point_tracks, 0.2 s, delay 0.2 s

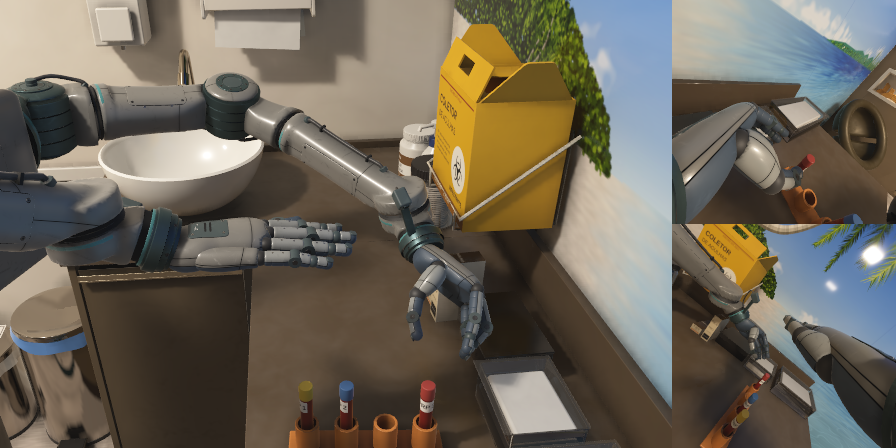R -66 76 690, 46 72 51, 86 -50 -7, 27, tips 55 103 75, 27 140 92, 4 150 97, -17 141 93, -39 120 81. L 137 146 784, -32 82 -47, -94 -23 24, 50, tips 15 -15 122, 21 -80 123, 4 -79 123, -13 -79 120, -28 -81 107. Camera 644, 0 -87 -49
0: (217.0, 212.2, 0.628)
1: (258.9, 300.2, 0.692)
2: (294.4, 279.8, 0.688)
3: (0.055, 0.103, 0.075)
4: (0.027, 0.140, 0.092)
5: (0.004, 0.150, 0.097)
6: (-0.017, 0.141, 0.093)
7: (-0.039, 0.120, 0.081)
10: (462.4, 257.4, 0.840)
11: (415.4, 329.5, 0.792)
12: (468.8, 344.4, 0.776)
13: (0.015, -0.015, 0.122)
14: (0.021, -0.080, 0.123)
15: (0.004, -0.079, 0.123)
16: (-0.013, -0.079, 0.120)
17: (-0.028, -0.081, 0.107)

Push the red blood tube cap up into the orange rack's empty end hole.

0: (216.8, 212.1, 0.628)
1: (258.7, 300.2, 0.692)
2: (294.2, 279.8, 0.688)
3: (0.055, 0.104, 0.075)
6: (-0.017, 0.141, 0.094)
10: (468.6, 225.3, 0.834)
11: (421.6, 300.4, 0.799)
12: (475.1, 314.3, 0.782)
15: (0.004, -0.080, 0.123)
16: (-0.013, -0.081, 0.120)
17: (-0.028, -0.082, 0.107)
